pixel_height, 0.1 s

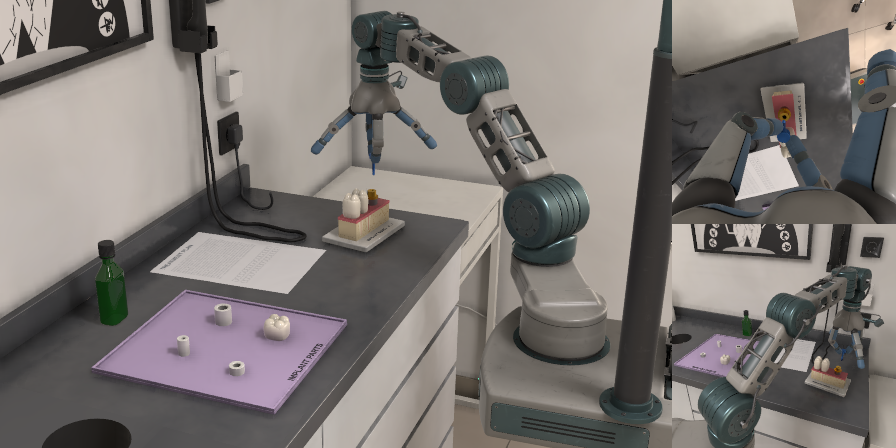R 73 663 1940, 0 100 0, 10 0 -99, 13, tips 0 -15 157, 123 0 139, 0 17 156, -123 0 138. Camera 837, 0 39 92, 100 1 0

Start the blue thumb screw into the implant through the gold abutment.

R373155167500500500487t500506498i500500500m500490495r500500500
